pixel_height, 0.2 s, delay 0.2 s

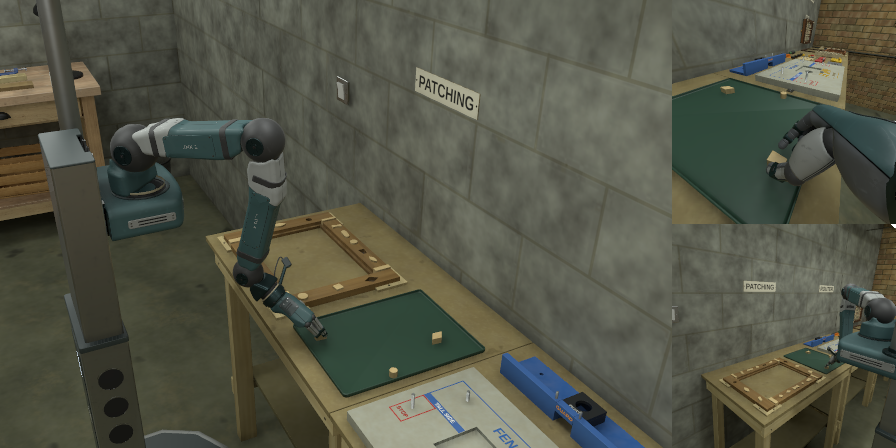R -40 1039 1437, 49 81 33, 55 0 -83, 15, tips 15 26 124, 16 67 125, 6 43 74. Base. Camera 1073, 0 46 89, 100 0 0

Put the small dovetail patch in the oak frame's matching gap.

R318331025500500500501t500500500i500500500m500500500 B500500500
